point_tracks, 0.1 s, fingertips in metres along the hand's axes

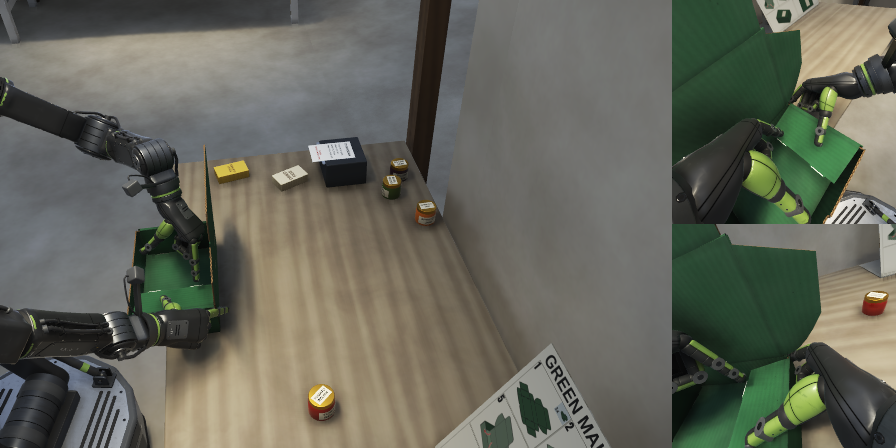R -280 174 1201, -6 -5 100, 99 12 6, 77, tips 30 -21 120, 21 103 125, 5 40 64, -9 37 59, -21 38 54. L -337 82 1227, -36 84 40, -91 -41 6, 76, tips 15 18 120, 21 -106 124, 6 -40 64, -9 -38 58, -21 -37 55. Base. Camera 989, 1 -75 -67
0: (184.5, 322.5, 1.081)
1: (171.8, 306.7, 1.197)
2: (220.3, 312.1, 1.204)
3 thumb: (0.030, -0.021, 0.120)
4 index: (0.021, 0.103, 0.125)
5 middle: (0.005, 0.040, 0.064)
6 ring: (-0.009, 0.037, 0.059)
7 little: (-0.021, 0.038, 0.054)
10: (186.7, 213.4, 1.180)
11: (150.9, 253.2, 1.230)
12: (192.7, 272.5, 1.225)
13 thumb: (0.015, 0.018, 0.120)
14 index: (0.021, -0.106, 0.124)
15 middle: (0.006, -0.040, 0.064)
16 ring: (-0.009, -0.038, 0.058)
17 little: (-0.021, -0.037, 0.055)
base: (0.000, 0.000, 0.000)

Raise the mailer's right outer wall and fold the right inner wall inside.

0: (184.4, 322.9, 1.082)
1: (175.6, 307.8, 1.199)
2: (216.6, 312.0, 1.204)
3 thumb: (0.027, -0.017, 0.121)
4 index: (0.022, 0.102, 0.125)
6 ring: (-0.010, 0.037, 0.059)
7 little: (-0.020, 0.037, 0.055)
10: (191.8, 220.4, 1.177)
11: (156.0, 260.7, 1.227)
12: (196.4, 281.1, 1.215)
16 ring: (-0.009, -0.038, 0.059)
17 little: (-0.020, -0.037, 0.054)
